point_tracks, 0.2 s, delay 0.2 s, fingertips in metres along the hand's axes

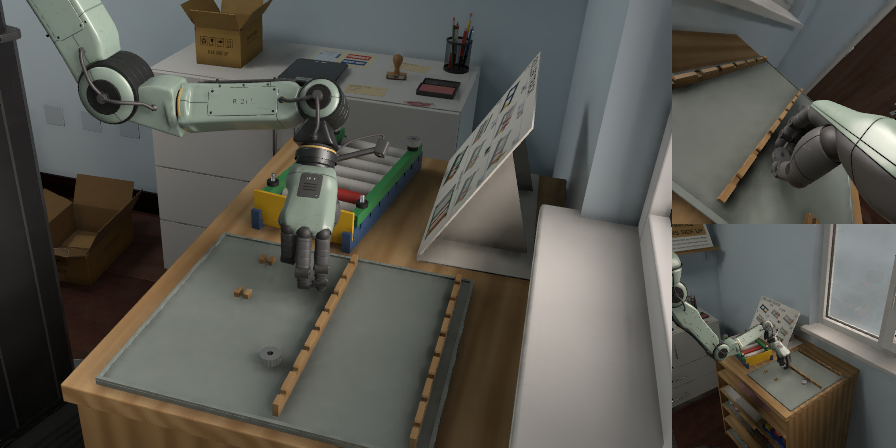R -30 76 1140, -4 88 48, -17 46 -87, 21, tips 20 37 148, 31 77 150, 8 77 149, -13 49 76. Base. Camera 668, 4 -87 -49
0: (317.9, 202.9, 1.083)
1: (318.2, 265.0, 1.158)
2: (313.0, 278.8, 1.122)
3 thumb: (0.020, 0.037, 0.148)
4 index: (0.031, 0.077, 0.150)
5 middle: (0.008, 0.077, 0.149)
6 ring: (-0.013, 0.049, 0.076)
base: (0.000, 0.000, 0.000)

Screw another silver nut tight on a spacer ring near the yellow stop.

0: (319.9, 170.2, 1.059)
1: (318.9, 238.1, 1.127)
2: (316.3, 246.4, 1.105)
3 thumb: (0.021, 0.053, 0.143)
4 index: (0.030, 0.069, 0.147)
5 middle: (0.008, 0.069, 0.146)
6 ring: (-0.013, 0.049, 0.072)
